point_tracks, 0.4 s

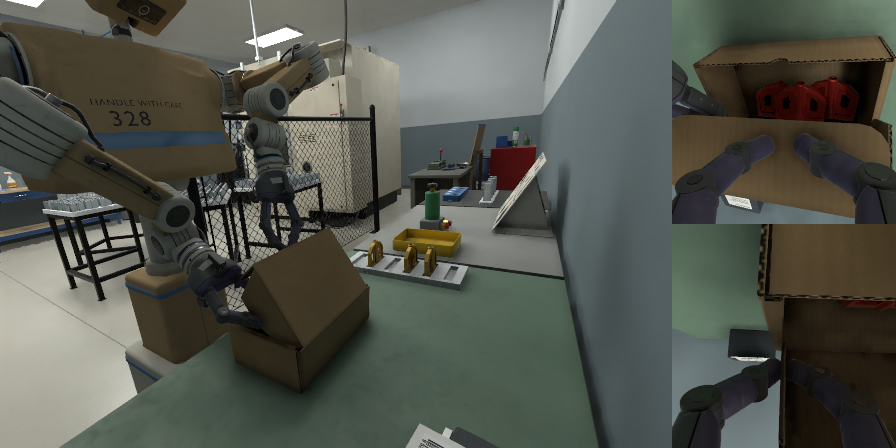R -127 155 498, 76 55 -33, 54 -27 80, 0, tips 0 -8 145, 0 6 146. L -102 39 613, 21 97 -14, 61 -2 79, 13, tips 0 15 146, 0 -15 147. Base. Camera 377, -8 -96 -26
0: (212.0, 272.8, 0.538)
1: (253.3, 320.3, 0.490)
2: (262.3, 314.0, 0.506)
3: (0.000, -0.008, 0.145)
4: (0.000, 0.006, 0.146)
10: (274.0, 186.2, 0.631)
11: (290.8, 241.8, 0.626)
12: (278.6, 242.9, 0.600)
13: (0.000, 0.015, 0.146)
14: (0.000, -0.015, 0.147)
base: (0.000, 0.000, 0.000)

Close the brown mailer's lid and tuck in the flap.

0: (212.3, 272.9, 0.538)
1: (253.6, 320.3, 0.490)
2: (262.6, 314.1, 0.506)
3: (0.000, -0.010, 0.145)
4: (0.000, 0.008, 0.146)
10: (274.1, 186.5, 0.631)
11: (291.1, 242.0, 0.628)
12: (278.4, 243.1, 0.600)
13: (0.000, 0.016, 0.146)
